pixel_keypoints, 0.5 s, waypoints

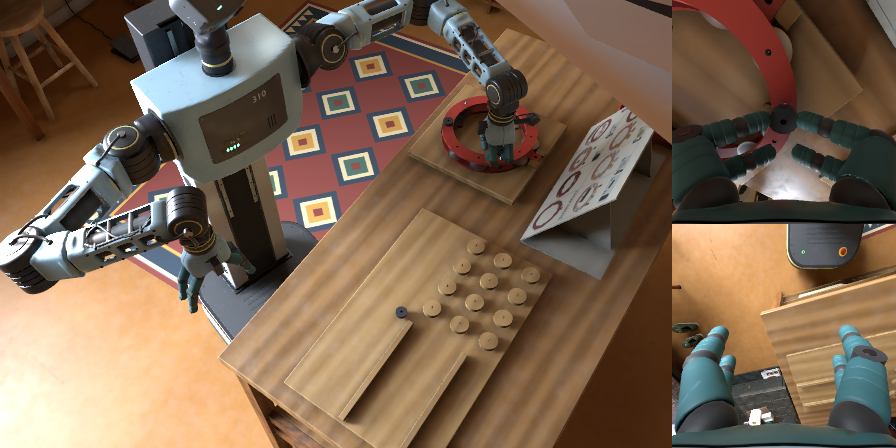R -228 110 1217, 7 58 81, 78 -54 32, 112, tips 19 -66 131, 19 66 131, -19 66 131, -19 -66 131. L 382 -164 1537, 7 57 82, 9 81 -58, 21, tips 19 18 109, 19 -19 109, -19 -15 106, -19 15 106. Base. Camera 1248, -7 -58 -81

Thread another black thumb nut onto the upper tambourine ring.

R366532500352613500409555500t500500500r500500500 L662352506656409509654397503t500496498i500506497m500501500r500500500 B500500500
